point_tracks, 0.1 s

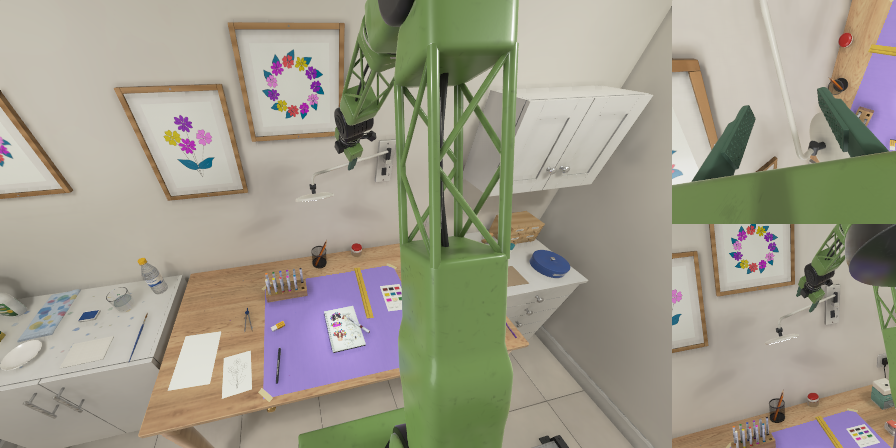R 34 -251 951, -7 19 98, 47 87 -14, 80. Camera 1790, 0 -79 -61
0: (347.7, 140.3, 0.833)
1: (337.8, 145.8, 0.958)
2: (350.4, 167.8, 0.944)

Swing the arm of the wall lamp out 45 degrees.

0: (347.6, 141.7, 0.840)
1: (338.4, 148.0, 0.964)
2: (349.6, 167.7, 0.951)
